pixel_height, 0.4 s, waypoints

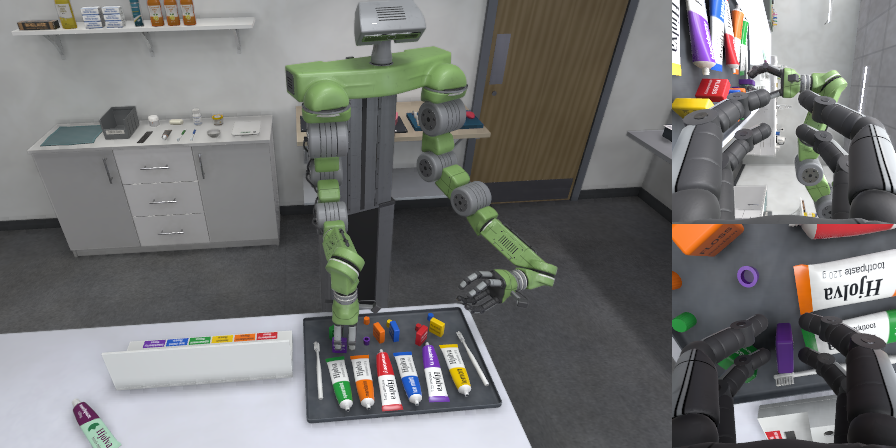R 14 956 890, 1 100 -2, -9 -2 -100, 27, tips 18 -22 146, 18 21 147, -18 22 146, -18 -22 146. L 339 859 951, -93 0 -38, 0 -100 0, 24, tips 18 20 146, 18 -20 146, -18 -20 147, -18 20 146. Base. Camera 1005, -1 55 84, 100 1 0

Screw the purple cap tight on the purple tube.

R351329077501491501501t500500500i500500500m500500500r500500500 L466295146500500500501t500500500i500500500m500500500 B500500500
